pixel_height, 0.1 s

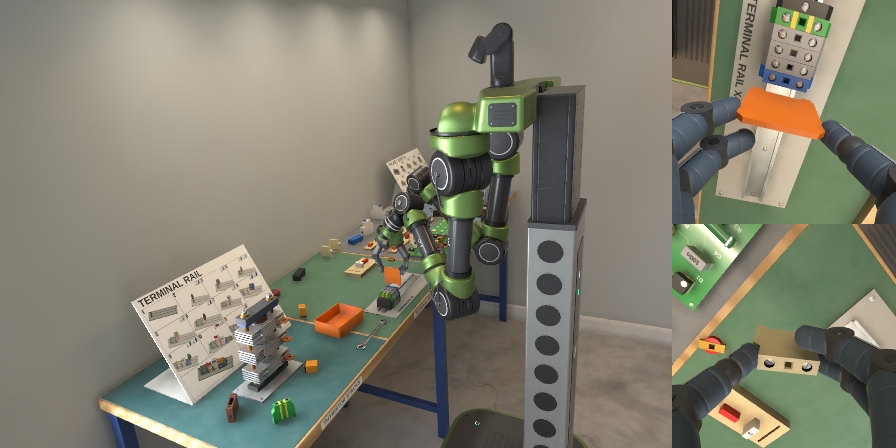R 236 638 1783, 1 100 0, 33 0 -95, 29, tips 0 -24 145, 12 16 144, -12 28 147. L 121 665 1525, 1 100 -1, -93 1 37, 48, tips 0 33 146, 12 -37 147, -12 -27 146. Base. Camera 779, -3 31 95, 99 10 0

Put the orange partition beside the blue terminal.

R413232141500500500485t500509497i500500500m500484496 L391276084499500500485t500497499i500509499m500498500 B500500500
